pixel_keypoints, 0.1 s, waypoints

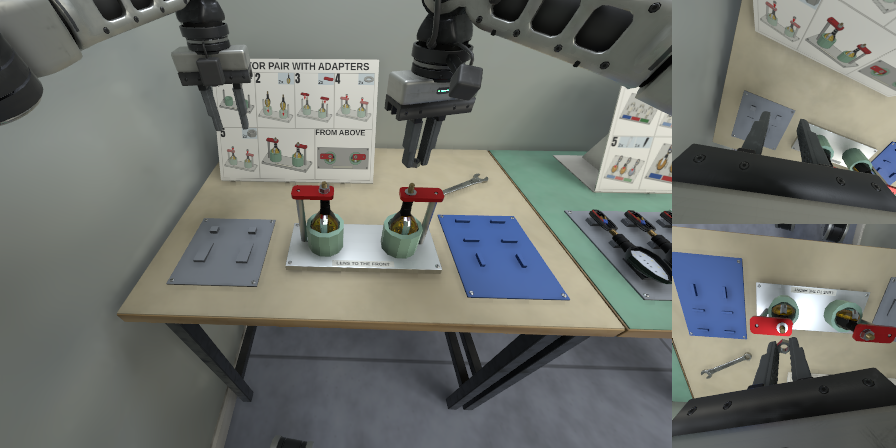R 128 -107 419, 0 72 69, -96 19 -20, 16. L -202 -196 505, 0 72 69, 99 -10 10, 39. Base. Head 8 44. Camera 422, 0 -72 -70

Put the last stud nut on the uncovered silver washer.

R598288514584408508573410515 L374238499411346500379349500 B500500500 E499500
